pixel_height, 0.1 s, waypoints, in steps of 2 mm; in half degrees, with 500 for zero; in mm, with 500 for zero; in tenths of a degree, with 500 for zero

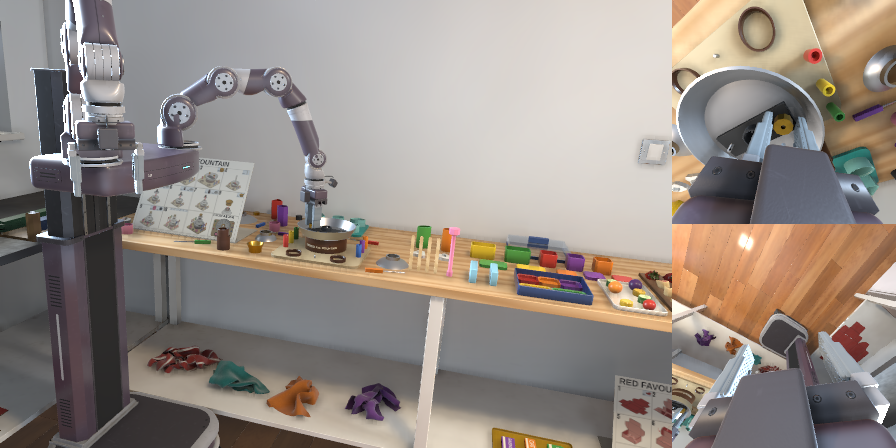R -415 201 940, 0 100 0, -87 0 -49, 94. L -54 444 1690, 0 100 1, -56 -1 83, 33. Base. Camera 1337, 1 25 97, 100 -6 0

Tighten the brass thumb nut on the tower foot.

R108187568 L312222447500403500500 B500500500
